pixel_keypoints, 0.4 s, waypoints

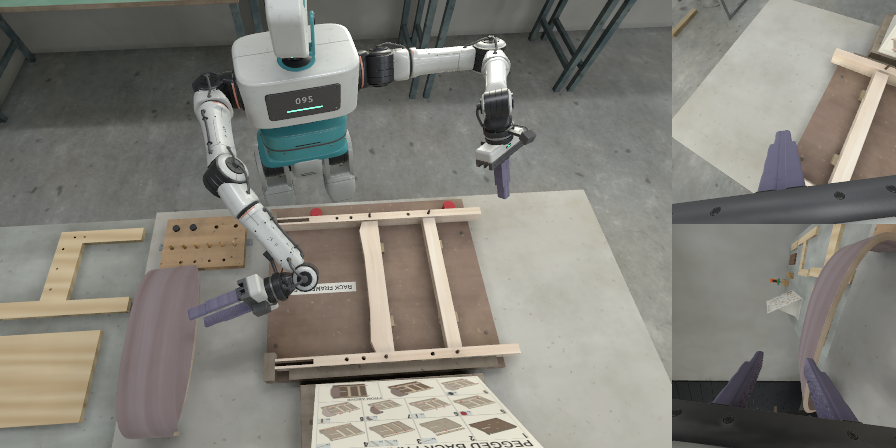R -311 216 870, -93 36 0, 18 46 87, 62. L 453 -84 1013, 32 75 58, -77 56 -31, 0. Base. Camera 1911, 0 -48 -88

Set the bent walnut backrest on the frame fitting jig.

R414620544 L662396500662456499668449501 B500500500
